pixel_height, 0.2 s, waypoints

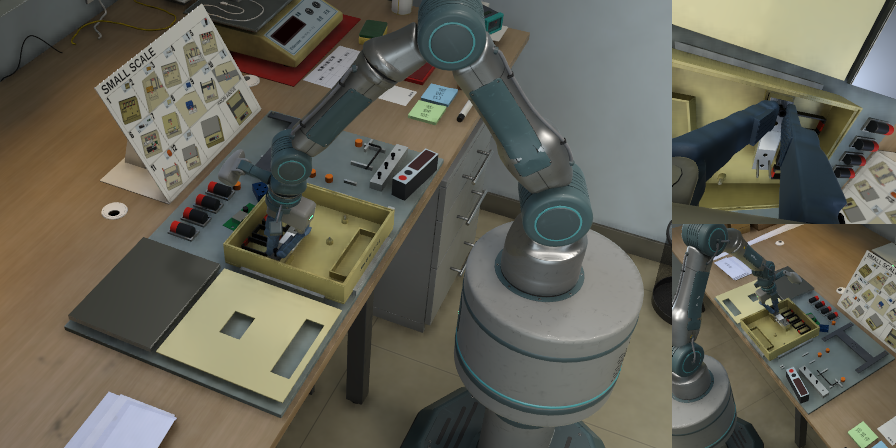R -111 1187 1277, -16 98 9, -89 -18 42, 9. Base. Camera 1259, 1 66 75, 100 -1 0

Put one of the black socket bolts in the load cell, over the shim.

R274247071500500500515
